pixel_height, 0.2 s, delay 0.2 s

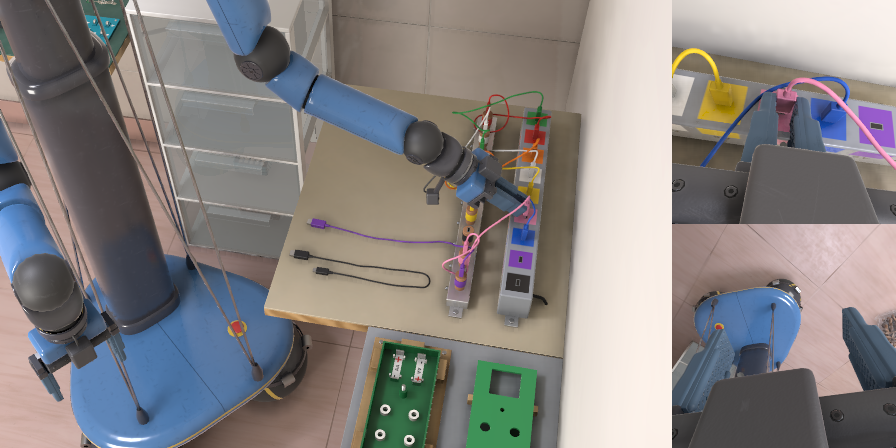R -406 1166 674, 0 100 0, -79 0 -62, 94. L 293 1291 1080, 80 57 -18, -22 0 -98, 15. Base. Camera 1387, -3 78 63, 100 3 0

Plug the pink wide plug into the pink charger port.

R086369221 L519202095500500500485 B500500500
